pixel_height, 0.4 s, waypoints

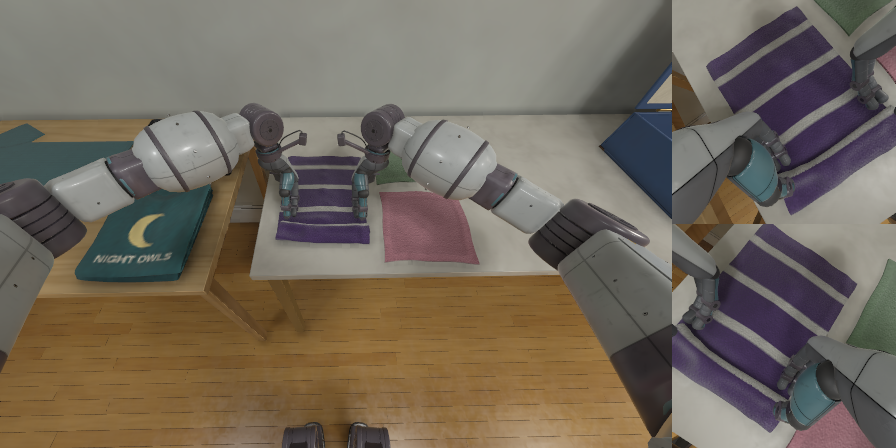R 73 578 455, -4 69 -72, -7 72 69, 21, tips 21 38 153, 30 78 154, 6 79 155. L -139 577 458, 4 71 -71, -6 -70 -71, 20, tips 21 -38 153, 30 -78 154, 6 -79 154. Base. Head 0 54. Camera 624, 0 81 58, 100 0 0

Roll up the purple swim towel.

R364207051512500500506t500497500i500502500m500502500 L285206053511500500504t500503500i500497500m500498500 B500500500 E500501
